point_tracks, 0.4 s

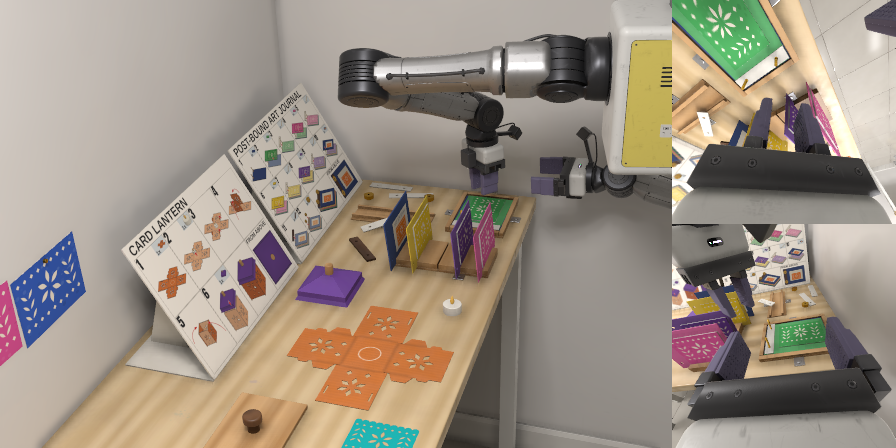R 464 -110 2220, -92 -7 37, 36 -47 81, 94. L 330 -87 2186, 10 89 45, 44 36 -82, 30. Base. Camera 1937, -6 -88 -47
0: (594.4, 176.8, 2.175)
1: (535.2, 185.2, 2.174)
2: (544.8, 163.7, 2.266)
10: (481.1, 133.7, 2.132)
11: (489.5, 187.5, 2.165)
12: (476.9, 180.2, 2.206)
base: (0.000, 0.000, 0.000)

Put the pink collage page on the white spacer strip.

10: (482.1, 131.9, 2.117)
11: (494.2, 185.0, 2.152)
12: (476.6, 180.0, 2.187)
